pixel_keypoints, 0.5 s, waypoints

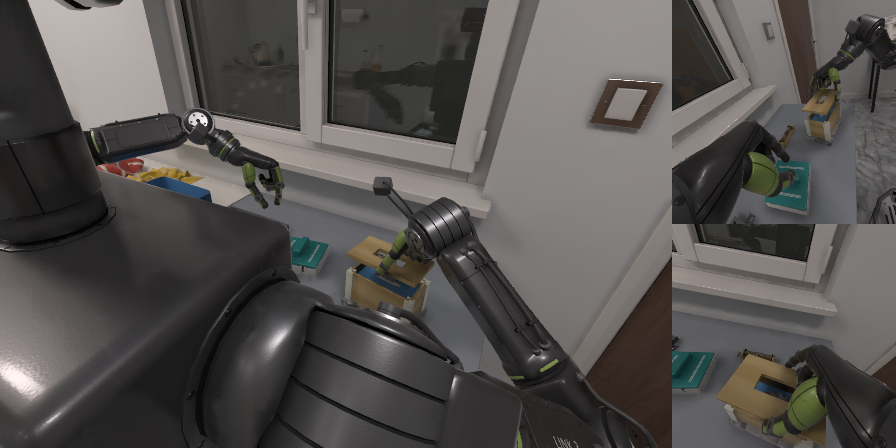R 116 68 643, -39 59 71, 62 -40 68, 56, tips 15 -1 125, 15 94 125, 6 45 63, -10 42 56, -22 42 51. L -150 -53 736, 24 95 20, -96 26 -9, 4, tips 15 -33 125, 15 -60 126, 7 -44 74, -10 -40 66, -21 -39 59. Base. Camera 541, 3 -85 -52

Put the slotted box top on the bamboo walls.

R592515525549573531562552513t500516501i501484501m500500500r500500500l501500500 L419387500427467499440461500t500500500i500500500m500500500r500500500l500500500
